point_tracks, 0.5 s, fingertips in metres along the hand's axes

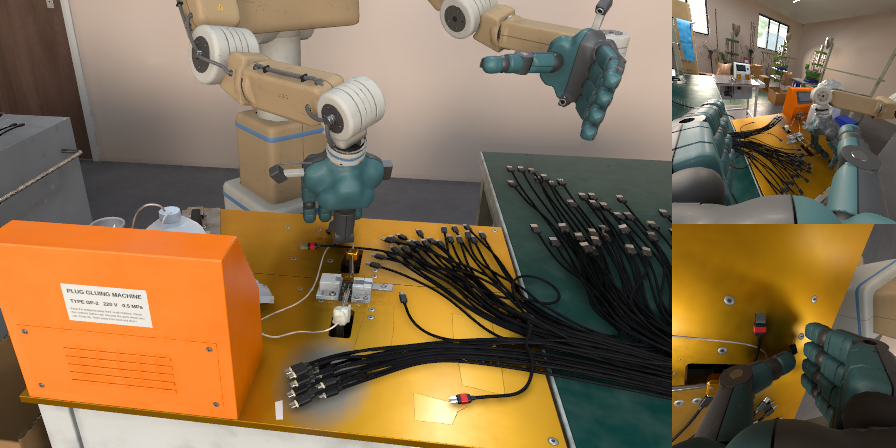R 1 6 958, -8 63 77, -15 -77 62, 11, tips 0 3 171, 43 40 183, 14 40 183, -14 40 183, -43 40 183. L 338 -225 868, -67 39 -63, -73 -48 48, 156, tips 0 97 180, 43 -93 183, 14 -93 183, -14 -93 183, -43 -93 183. Camera 1240, 1 -89 -45
0: (341.3, 179.6, 0.865)
1: (337.0, 233.6, 0.948)
2: (334.3, 219.9, 0.967)
3 thumb: (0.000, 0.003, 0.171)
4 index: (0.043, 0.040, 0.183)
5 middle: (0.014, 0.040, 0.183)
6 ring: (-0.014, 0.040, 0.183)
7 little: (-0.043, 0.040, 0.183)
10: (574.7, 67.0, 0.944)
11: (497.1, 64.4, 0.911)
12: (598.8, 103.1, 0.826)
13 thumb: (0.000, 0.097, 0.180)
14 index: (0.043, -0.093, 0.183)
15 middle: (0.014, -0.093, 0.183)
16 ring: (-0.014, -0.093, 0.183)
17 little: (-0.043, -0.093, 0.183)

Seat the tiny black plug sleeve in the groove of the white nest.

0: (341.4, 184.6, 0.870)
1: (337.0, 237.9, 0.952)
2: (334.3, 224.4, 0.972)
3 thumb: (0.000, 0.002, 0.172)
10: (574.7, 67.1, 0.944)
11: (497.1, 64.5, 0.911)
12: (598.8, 103.0, 0.826)
